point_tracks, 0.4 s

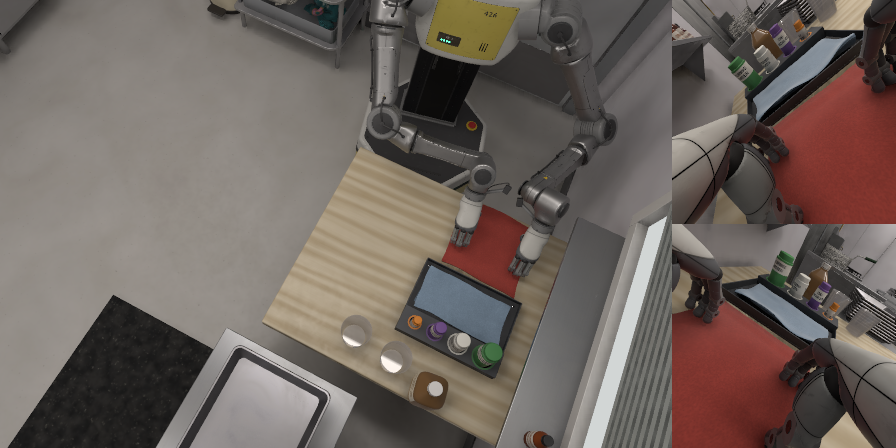R 423 26 1685, 6 40 91, -38 86 -35, 64, tips 12 10 134, 25 91 135, 6 91 135, -11 92 131. L 581 110 1658, 4 40 92, 41 -84 35, 65, tips 12 -10 134, 25 -92 136, 6 -91 135, -12 -92 131. Base. Camera 1578, 4 -36 -93
0: (471.6, 215.7, 1.575)
1: (468.8, 219.9, 1.699)
2: (461.2, 242.2, 1.670)
3: (0.012, 0.010, 0.134)
4: (0.025, 0.091, 0.135)
5: (0.006, 0.091, 0.135)
6: (-0.011, 0.092, 0.131)
10: (527.4, 243.8, 1.548)
11: (519.9, 245.8, 1.673)
12: (512.3, 268.8, 1.644)
13: (0.012, -0.010, 0.134)
14: (0.025, -0.092, 0.136)
15: (0.006, -0.091, 0.135)
16: (-0.012, -0.092, 0.131)
base: (0.000, 0.000, 0.000)

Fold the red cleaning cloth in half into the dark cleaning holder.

0: (471.0, 216.0, 1.579)
1: (468.2, 220.5, 1.703)
2: (460.9, 242.0, 1.674)
3: (0.012, 0.013, 0.134)
4: (0.025, 0.088, 0.135)
5: (0.007, 0.088, 0.136)
6: (-0.011, 0.089, 0.131)
10: (526.7, 243.9, 1.553)
11: (519.1, 246.5, 1.677)
12: (511.9, 268.3, 1.649)
13: (0.013, -0.014, 0.134)
14: (0.025, -0.088, 0.135)
15: (0.006, -0.088, 0.135)
16: (-0.012, -0.088, 0.131)
